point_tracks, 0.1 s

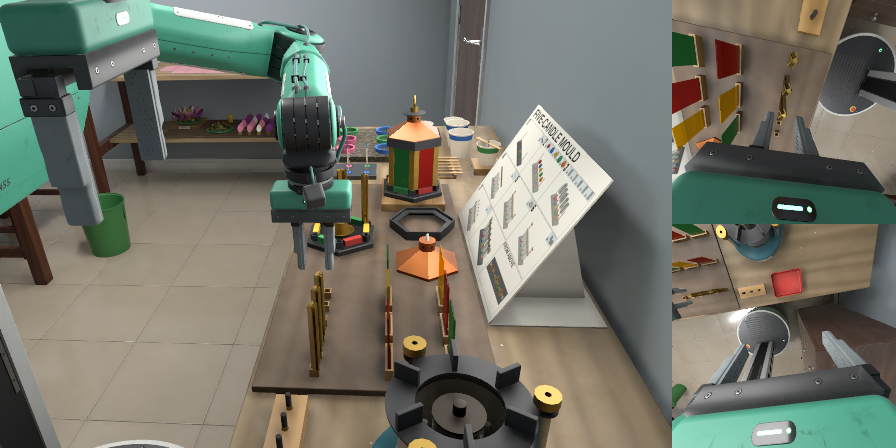R -159 -39 400, 3 89 45, -7 46 -89, 110. L -30 54 808, 4 89 45, -100 0 9, 30. Base. Camera 575, -3 -89 -45
0: (80.6, -4.1, 0.346)
1: (153.1, 142.5, 0.458)
2: (77.3, 208.8, 0.343)
10: (309.9, 184.6, 0.754)
11: (298.3, 258.8, 0.810)
12: (331.2, 259.0, 0.805)
base: (0.000, 0.000, 0.000)

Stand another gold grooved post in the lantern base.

0: (80.8, -4.1, 0.346)
1: (153.2, 142.5, 0.458)
2: (77.4, 208.6, 0.343)
10: (310.2, 184.2, 0.755)
11: (298.6, 258.4, 0.810)
12: (331.5, 258.5, 0.806)
